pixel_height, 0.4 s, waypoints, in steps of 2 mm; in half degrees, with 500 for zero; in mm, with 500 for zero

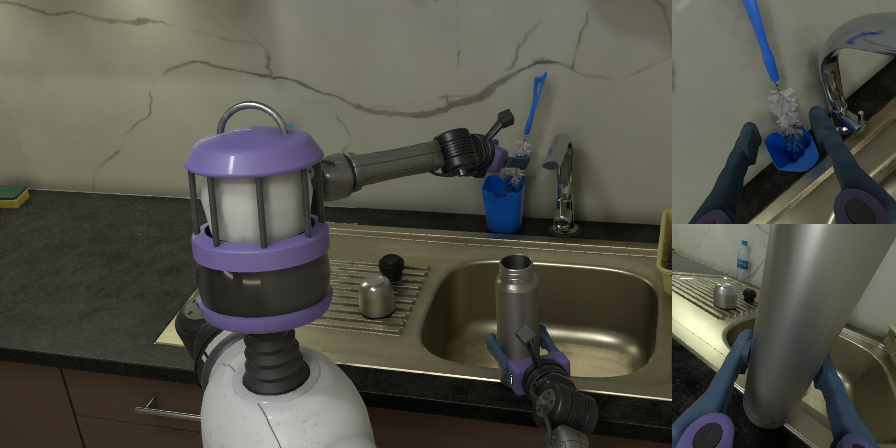R 188 964 1315, -17 9 98, 99 0 17, 65. L 242 851 1769, 53 43 73, 72 23 -66, 58. Camera 1900, -5 48 88, 99 11 0

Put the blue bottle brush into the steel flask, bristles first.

R517339468500500500491 L517155513500499500500
